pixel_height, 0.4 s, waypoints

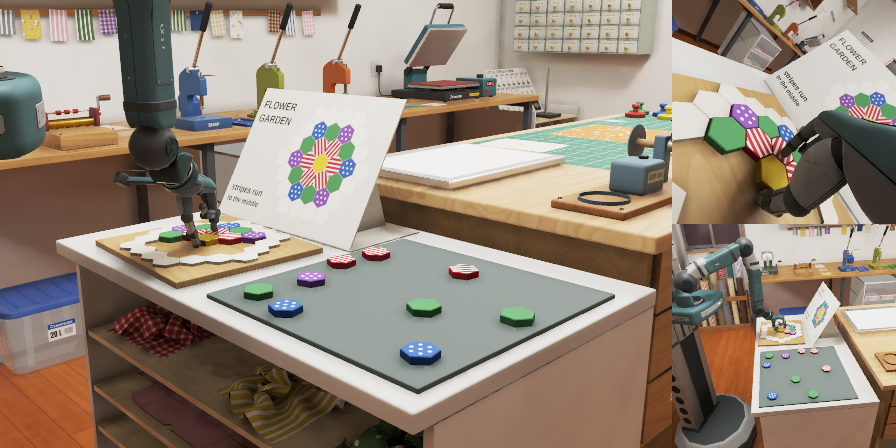R -245 364 1331, 11 98 16, 35 -19 92, 33, tips 15 14 124, 15 79 125, 6 44 66. Base. Camera 399, 0 25 97, 100 1 0

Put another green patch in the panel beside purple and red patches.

R204228041501500499501t500499500i500501500m500499503 B500500499
